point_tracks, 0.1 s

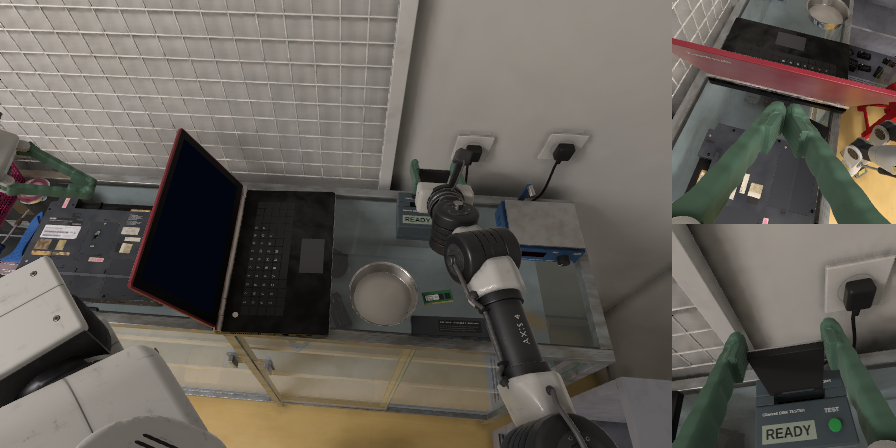R 211 -116 913, 7 -50 86, 100 7 -5, 68. L -449 -65 768, 80 28 54, 5 85 -53, 0. Camera 1850, -1 -53 -85
0: (441.3, 193.3, 0.809)
1: (412.7, 167.5, 0.915)
2: (454.2, 170.0, 0.911)
10: (6.4, 163.1, 0.704)
11: (85.2, 191.5, 0.763)
12: (88.1, 182.6, 0.773)

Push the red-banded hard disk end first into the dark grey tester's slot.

0: (440.8, 197.7, 0.820)
1: (414.4, 171.8, 0.925)
2: (451.3, 173.9, 0.922)
10: (6.5, 163.2, 0.703)
11: (85.5, 191.6, 0.762)
12: (88.3, 182.7, 0.772)
